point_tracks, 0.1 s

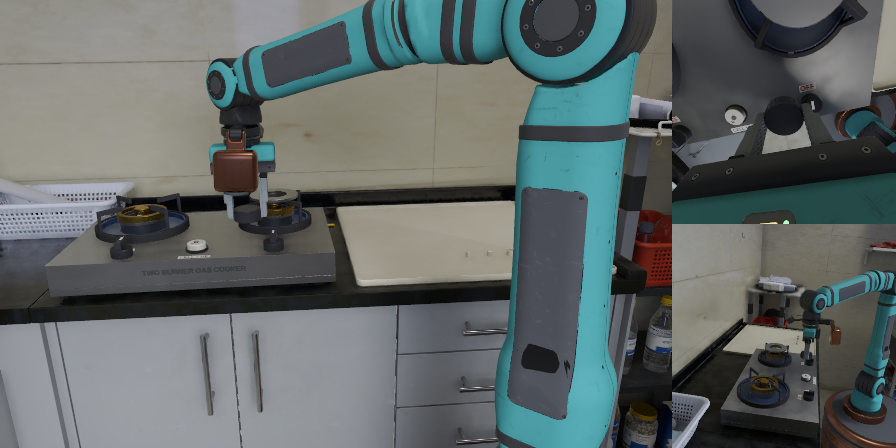R -162 -25 955, 2 95 30, 100 -5 7, 49. Camera 402, -2 -95 -30
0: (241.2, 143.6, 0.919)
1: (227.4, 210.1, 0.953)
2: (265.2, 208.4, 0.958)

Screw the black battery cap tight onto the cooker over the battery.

0: (199.9, 153.8, 0.912)
1: (189.4, 221.2, 0.941)
2: (222.6, 218.0, 0.957)
